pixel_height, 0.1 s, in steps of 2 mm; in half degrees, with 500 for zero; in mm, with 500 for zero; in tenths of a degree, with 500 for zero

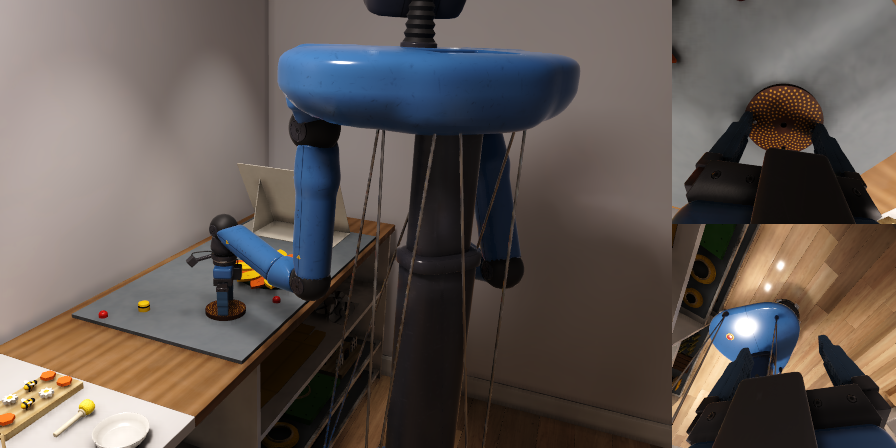R 293 759 1586, 0 100 0, 92 0 40, 94. L -282 739 1471, 0 100 0, 3 0 -100, 86. Base. Camera 1527, 1 32 95, 100 -4 0

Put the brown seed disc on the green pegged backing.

L225302394500500500488 B500500500
